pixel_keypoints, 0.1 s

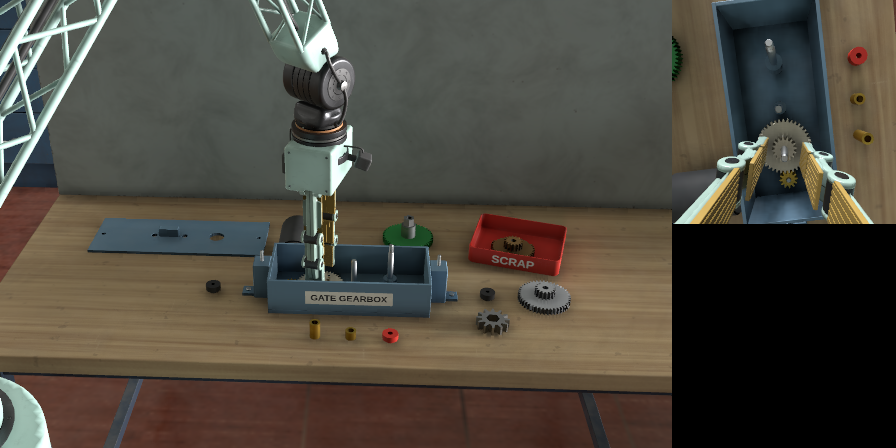R -28 65 1519, 0 87 50, -30 47 -83, 46. Base. Camera 884, 1 -87 -50

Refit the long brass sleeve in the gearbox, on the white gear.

R483432485489510486477538486 B500500500
